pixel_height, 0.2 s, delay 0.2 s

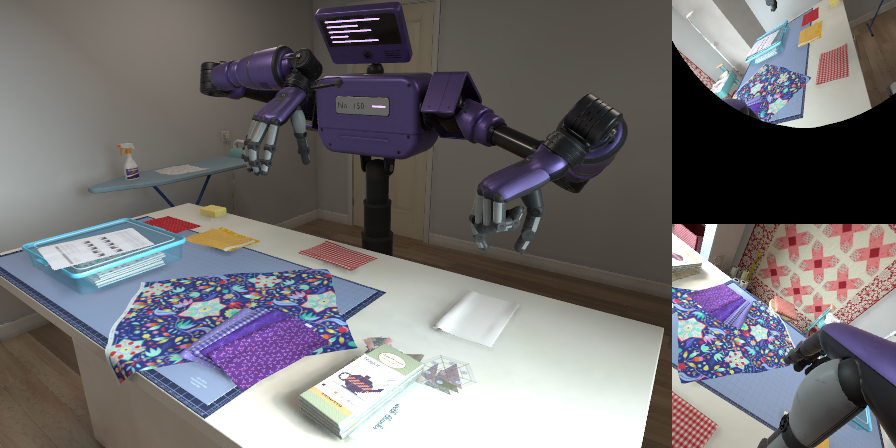R -170 283 1467, 0 100 0, -62 0 -79, 168, tips 26 -18 216, 37 182 218, 7 183 219, -22 184 213, -49 181 180. L 397 407 1043, 0 100 1, 99 1 -14, 34, tips 27 -39 217, 27 -123 219, 11 -76 130, -17 -70 115, -37 -69 104. Camera 591, -1 32 95, 100 2 0

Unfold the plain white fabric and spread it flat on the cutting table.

R284162307500500500500 L496253164499534500497t500498500i500500500m500500500r500500501l500500500
